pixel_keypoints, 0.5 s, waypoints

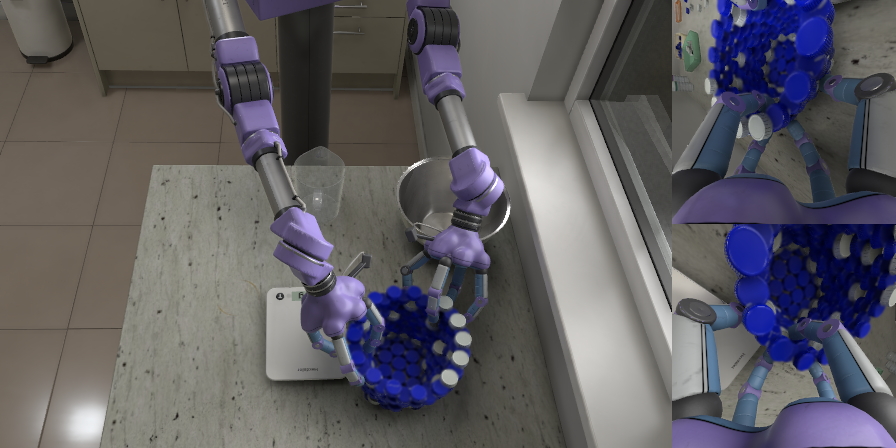R 39 244 1301, 36 74 57, 2 60 -80, 118, tips 0 -67 178, 22 -1 177, 0 70 178, -19 -2 176. L 211 180 1368, -26 96 12, -85 -29 45, 95, tips 0 74 179, 31 0 179, -1 -41 179, -20 0 176. Camera 2071, 4 -62 -79

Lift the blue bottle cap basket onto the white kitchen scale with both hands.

R497619492517646489521719498t500507500i481505489m500478497r514504492 L619543495582614492625639497t500482498i475500488m502524490r512500492
